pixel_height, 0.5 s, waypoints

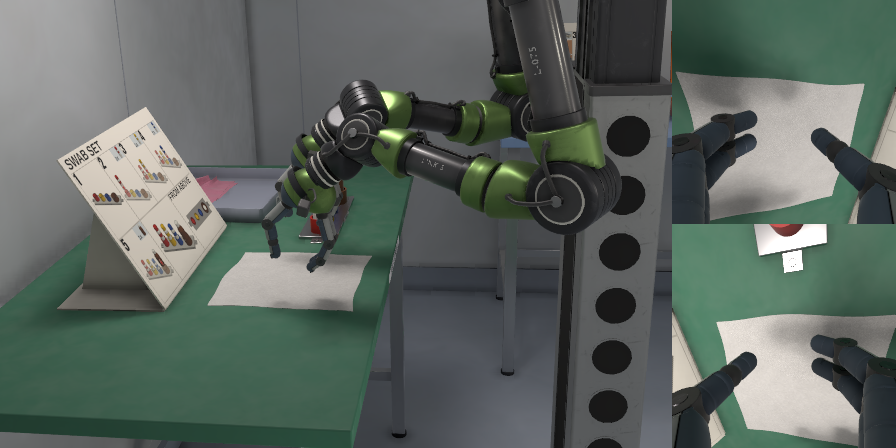R -78 505 1516, -21 98 4, 96 21 -18, 48, tips 0 -33 146, 12 32 146, -12 32 147. L -90 513 1320, -26 97 5, -95 -26 17, 48, tips 0 33 145, 12 -32 147, -12 -32 147. Base. Camera 595, -1 33 94, 100 4 0

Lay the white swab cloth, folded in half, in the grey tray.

R319219077501499507501t500500500i500500500m500500500 L296257078501500502501t500500500i500500500m500501500 B500500500
